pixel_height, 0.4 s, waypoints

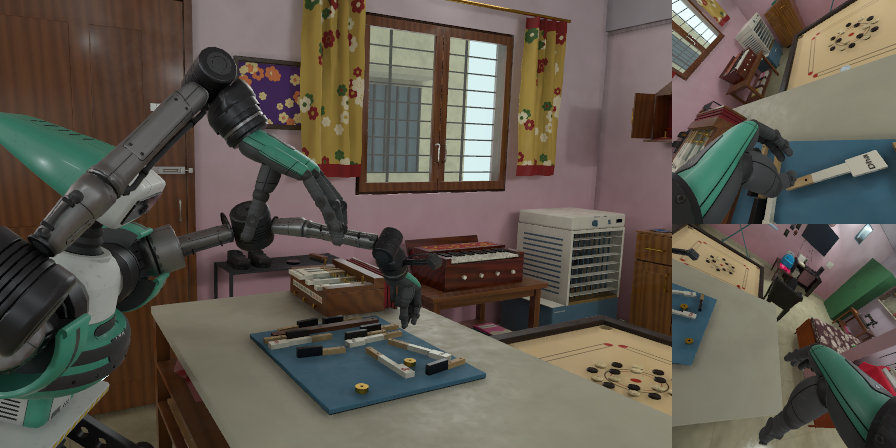R -56 108 699, 0 100 0, 100 0 1, 96, tips 15 -12 123, 21 106 124, 4 106 125, -13 107 122, -28 104 102. L 176 393 1226, -1 100 1, -48 0 -88, 19, tips 15 -30 125, 24 -64 126, 6 -64 126, -10 -41 65, -21 -39 59. Base. Camera 466, 0 13 99, 100 -2 0

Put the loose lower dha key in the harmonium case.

R291232359 L425333061499521497499t500500500m500501500r500500500l500501501 B500500500
